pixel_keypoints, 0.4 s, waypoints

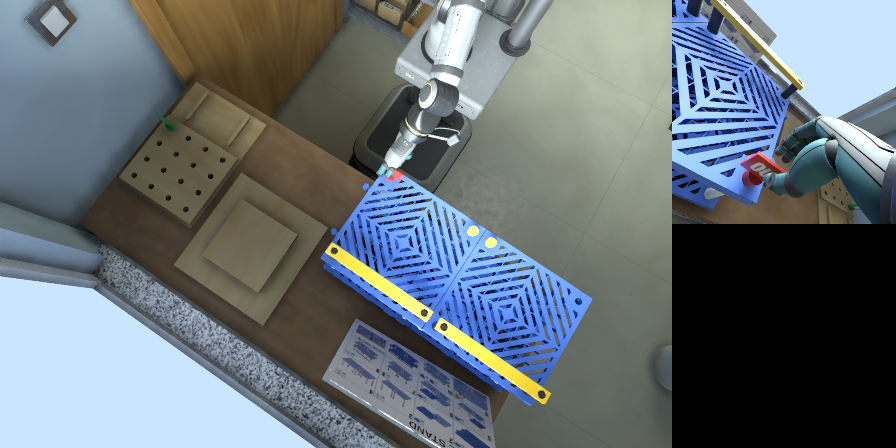R 138 -133 1033, 0 22 98, -73 67 -15, 24, tips 12 21 104, 18 57 105, 4 58 105. Base. Camera 1264, -1 -22 -98

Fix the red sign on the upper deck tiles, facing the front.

R565377463566398468550419467t500500500i500500500m500500500 B500501500
